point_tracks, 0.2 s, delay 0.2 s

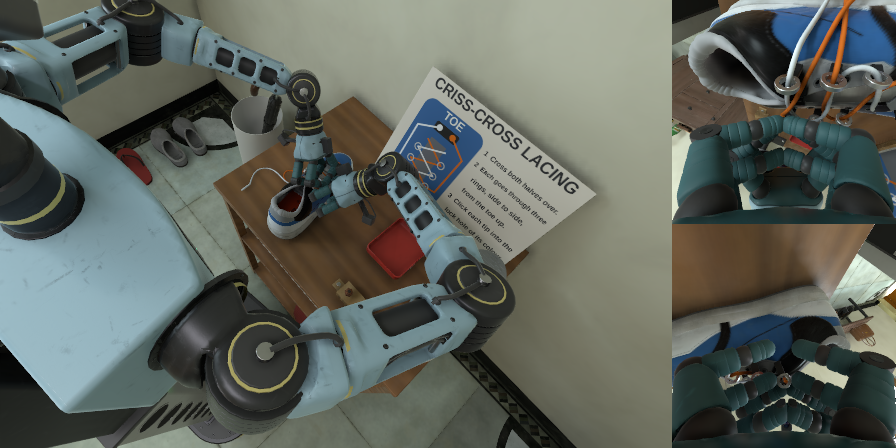R -42 -61 833, -72 16 68, -55 46 -69, 14, tips 19 -15 109, 19 15 109, -19 15 109, -19 -15 109. L -39 -80 816, 11 86 50, 56 -47 69, 0, tips 19 5 108, 19 -6 109, -19 -5 108, -19 5 108. Base. Camera 820, 9 -43 -90
0: (355.9, 185.3, 0.752)
1: (321.3, 194.3, 0.845)
2: (312.9, 200.2, 0.822)
3: (0.019, -0.015, 0.109)
4: (0.019, 0.015, 0.109)
5: (-0.019, 0.015, 0.109)
6: (-0.019, -0.015, 0.109)
10: (310.1, 137.1, 0.756)
11: (320.4, 186.6, 0.823)
12: (315.3, 190.0, 0.809)
13: (0.019, 0.005, 0.108)
14: (0.019, -0.006, 0.109)
15: (-0.019, -0.005, 0.108)
16: (-0.019, 0.005, 0.108)
base: (0.000, 0.000, 0.000)

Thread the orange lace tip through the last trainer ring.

0: (355.8, 185.4, 0.752)
1: (320.0, 195.2, 0.842)
2: (314.1, 199.3, 0.825)
3: (0.019, -0.010, 0.109)
4: (0.019, 0.010, 0.109)
5: (-0.019, 0.010, 0.109)
6: (-0.019, -0.010, 0.109)
10: (310.2, 137.1, 0.756)
11: (320.6, 186.5, 0.823)
12: (315.4, 190.0, 0.809)
13: (0.019, -0.004, 0.101)
14: (0.019, 0.009, 0.096)
15: (-0.019, 0.008, 0.096)
16: (-0.019, -0.009, 0.096)
